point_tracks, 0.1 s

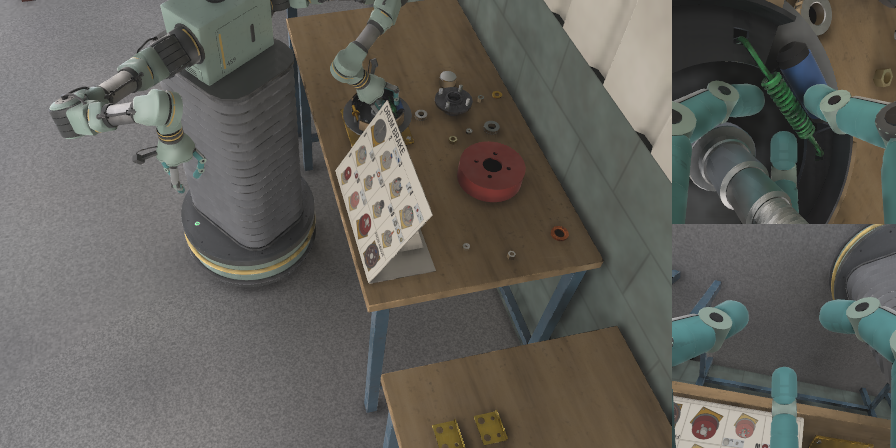R -386 -116 1656, 0 61 79, 4 -79 61, 50, tips 0 -33 147, 29 16 147, -28 17 147. L 172 -376 2086, 60 37 71, 77 -51 -39, 29, tips 0 23 147, 20 -11 146, -19 -11 147. Base. Camera 1518, 0 -61 -80
0: (173.0, 144.0, 1.561)
1: (179.8, 187.8, 1.635)
2: (184.9, 167.1, 1.677)
3: (0.000, -0.033, 0.147)
4: (0.029, 0.016, 0.147)
5: (-0.028, 0.017, 0.147)
10: (367.5, 85.7, 2.001)
11: (395.0, 100.6, 2.077)
12: (382.8, 109.5, 2.096)
13: (0.000, 0.023, 0.147)
14: (0.020, -0.011, 0.146)
15: (-0.019, -0.011, 0.147)
base: (0.000, 0.000, 0.000)

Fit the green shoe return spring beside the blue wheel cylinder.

0: (173.0, 144.0, 1.561)
1: (179.8, 187.9, 1.635)
2: (184.9, 167.1, 1.677)
4: (0.028, 0.017, 0.147)
10: (364.8, 80.5, 1.982)
11: (392.6, 95.8, 2.058)
12: (380.4, 104.7, 2.077)
13: (0.000, 0.022, 0.146)
14: (0.019, -0.011, 0.146)
15: (-0.020, -0.012, 0.147)
